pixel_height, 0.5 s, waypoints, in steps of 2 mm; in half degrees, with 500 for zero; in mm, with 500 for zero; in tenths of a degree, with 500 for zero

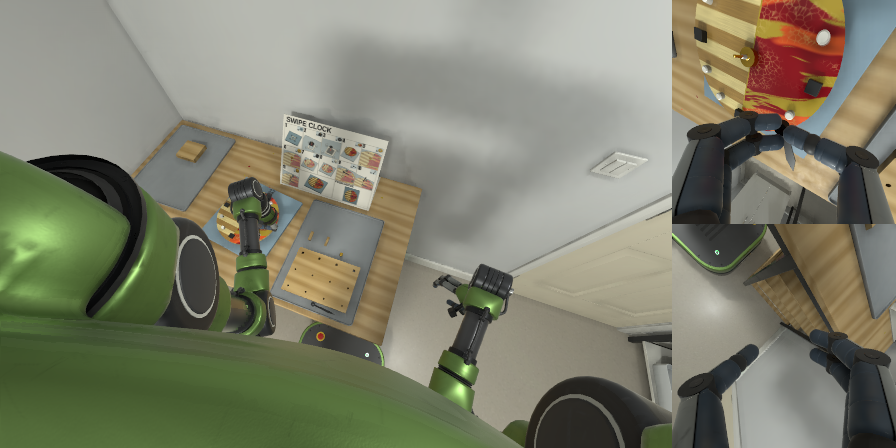R 358 850 182, -25 91 35, -52 -42 74, 56, tips 0 -37 145, 12 36 147, -12 36 147. L -286 847 424, -40 91 8, 89 40 -19, 0, tips 0 8 129, 12 -11 132, -12 -6 131. Base. Camera 1803, 0 89 46, 100 0 0

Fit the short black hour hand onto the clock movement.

R444292476500500500501t500500500i500500500 L246211478498402508500t500499500i500506497m500499500 B500500500
